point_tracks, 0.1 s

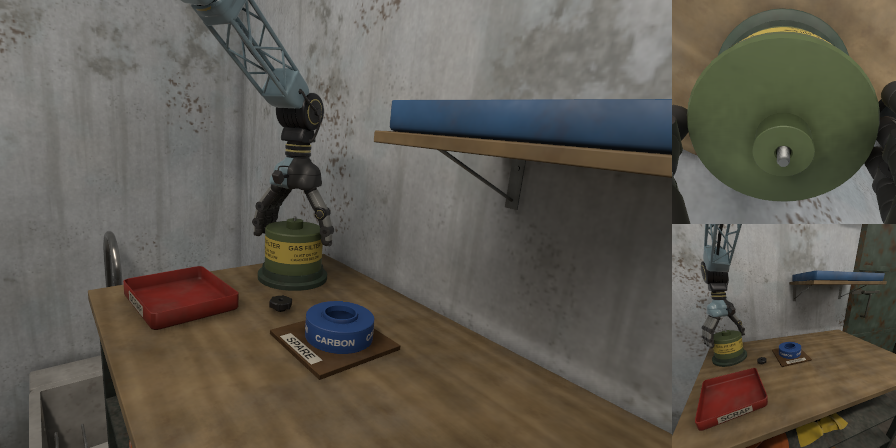R -99 16 999, -7 97 23, -91 -16 39, 145, tips 0 -86 176, 30 83 178, 0 83 179, -30 83 179. Camera 379, 6 -97 -24
0: (295.9, 179.8, 0.971)
1: (324.5, 235.4, 0.967)
2: (264.6, 224.1, 1.032)
3: (0.000, -0.086, 0.176)
4: (0.030, 0.083, 0.178)
5: (0.000, 0.083, 0.179)
6: (-0.030, 0.083, 0.179)

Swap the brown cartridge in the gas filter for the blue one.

0: (295.9, 179.7, 0.971)
1: (321.3, 234.8, 0.970)
2: (267.5, 224.6, 1.028)
3: (0.000, -0.076, 0.176)
4: (0.030, 0.072, 0.178)
5: (0.000, 0.073, 0.179)
6: (-0.030, 0.073, 0.179)
